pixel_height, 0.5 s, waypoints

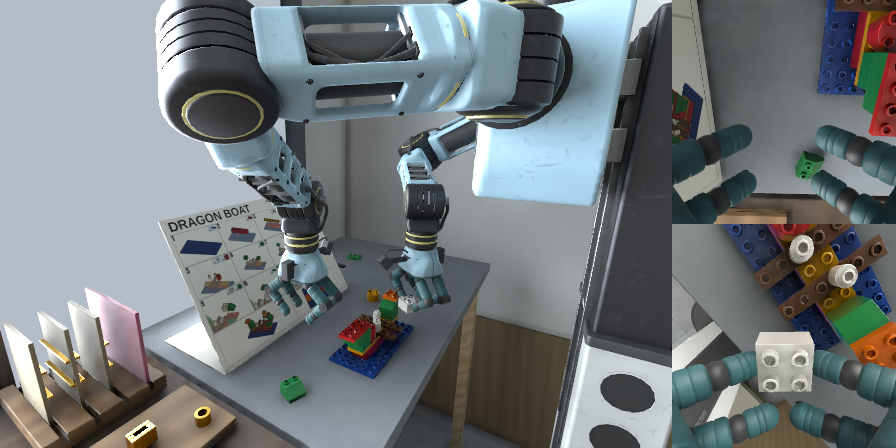R 163 345 625, 0 100 1, -37 -1 93, 26, tips 19 -20 109, 19 22 109, -19 11 105, -19 -11 104. L -60 329 567, 0 100 1, 85 0 -53, 38, tips 19 27 112, 19 -28 112, -19 -27 112, -19 27 112. Base. Camera 421, 0 26 97, 100 0 0

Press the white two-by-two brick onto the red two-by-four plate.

R365310097499430500485t500507496i500489494m500500500r500500500 L259331091499500500499t500500499m500500500r500500500 B500500500
